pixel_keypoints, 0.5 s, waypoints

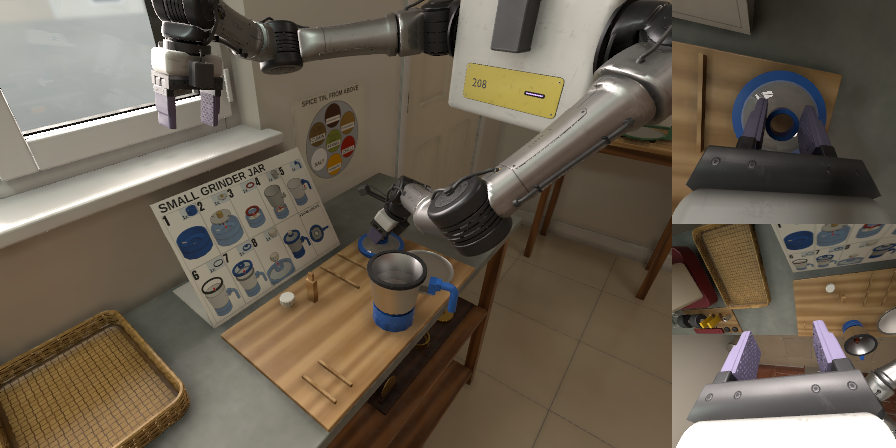R -247 -178 644, -14 90 42, 64 -25 73, 66. L 120 26 1062, -34 57 75, 66 -42 62, 39. Base. Camera 645, -3 -85 -53

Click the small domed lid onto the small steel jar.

R352224500330343503375339497 L566445443546488434542492456 B500500500
